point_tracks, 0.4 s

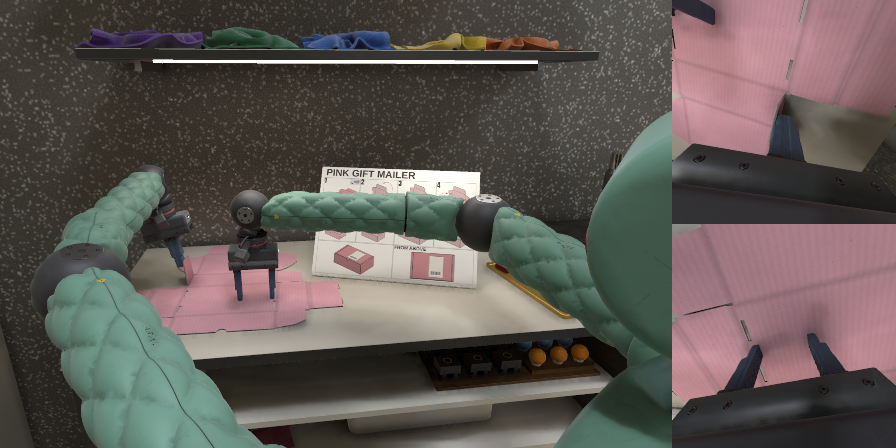R -189 166 1049, 0 95 32, -99 4 -11, 64. L -391 94 1115, 23 91 33, -97 25 -3, 0. Base. Camera 505, 0 -95 -32
0: (252.1, 245.8, 1.010)
1: (273.0, 291.9, 1.053)
2: (237.2, 293.9, 1.044)
10: (162.5, 216.7, 1.074)
11: (175.8, 261.5, 1.114)
12: (183.5, 259.4, 1.115)
base: (0.000, 0.000, 0.000)

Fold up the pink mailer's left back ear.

0: (252.9, 251.2, 1.015)
1: (273.7, 297.0, 1.057)
2: (237.8, 299.1, 1.048)
10: (195.1, 223.5, 1.088)
11: (196.9, 268.3, 1.126)
12: (204.9, 267.8, 1.128)
